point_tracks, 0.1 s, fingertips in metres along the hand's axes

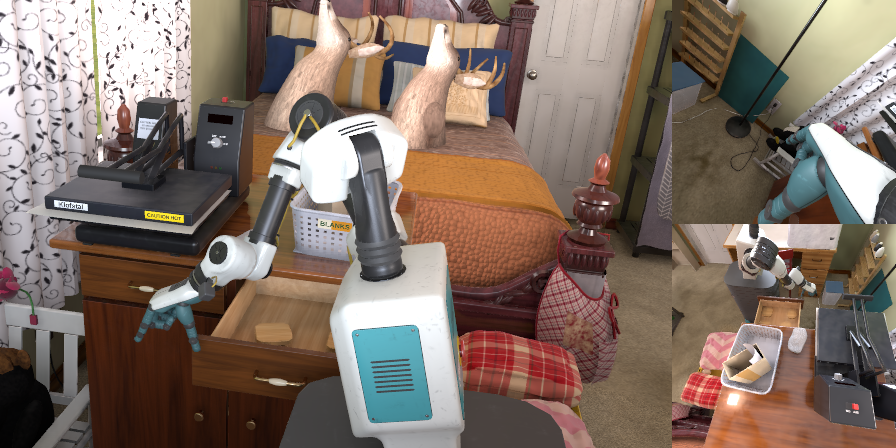R -331 228 1334, -16 92 36, -99 -17 0, 71, tips 15 -12 123, 15 103 125, 6 44 74, -10 40 66, -22 39 59. Camera 829, 7 -93 -36
0: (169.8, 285.5, 1.291)
1: (188.4, 343.9, 1.334)
2: (142.7, 336.1, 1.334)
3 thumb: (0.015, -0.012, 0.123)
4 index: (0.015, 0.103, 0.125)
5 middle: (0.006, 0.044, 0.074)
6 ring: (-0.010, 0.040, 0.066)
7 little: (-0.022, 0.039, 0.059)

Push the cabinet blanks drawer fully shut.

0: (174.5, 302.1, 1.288)
1: (197.9, 355.9, 1.342)
2: (150.5, 354.4, 1.331)
4 index: (0.015, 0.105, 0.124)
6 ring: (-0.010, 0.041, 0.065)
7 little: (-0.021, 0.039, 0.059)
